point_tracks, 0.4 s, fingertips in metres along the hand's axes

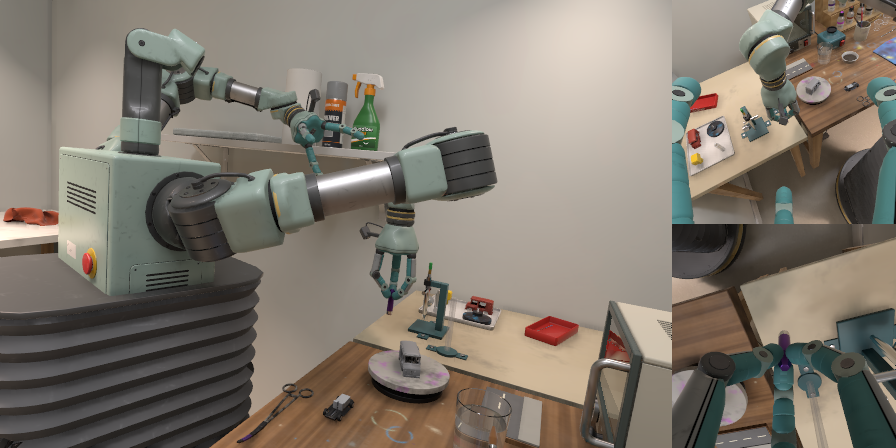R 120 147 937, -10 99 14, 95 5 31, 4, tips 0 -9 145, 9 5 146, -10 5 146. L -12 -170 1028, 54 63 -56, -55 -23 -80, 142, tips 0 82 147, 71 -41 147, -71 -41 147. Base. Camera 370, 9 -99 -14
0: (397.2, 236.6, 0.920)
1: (385.6, 291.1, 0.933)
2: (395.8, 291.1, 0.941)
3 thumb: (0.000, -0.009, 0.145)
4 index: (0.009, 0.005, 0.146)
5 middle: (-0.010, 0.005, 0.146)
10: (304.6, 126.0, 1.095)
11: (309.5, 138.3, 0.964)
12: (348.1, 163.2, 1.093)
13 thumb: (0.000, 0.082, 0.147)
14 index: (0.071, -0.041, 0.147)
15 middle: (-0.071, -0.041, 0.147)
base: (0.000, 0.000, 0.000)

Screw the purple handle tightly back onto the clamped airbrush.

0: (407.8, 185.2, 0.914)
1: (394.9, 240.5, 0.929)
2: (407.4, 241.3, 0.934)
3 thumb: (0.000, 0.008, 0.135)
4 index: (-0.013, -0.007, 0.129)
5 middle: (0.012, -0.008, 0.130)
10: (304.5, 126.1, 1.095)
11: (309.5, 138.3, 0.964)
12: (348.1, 163.2, 1.093)
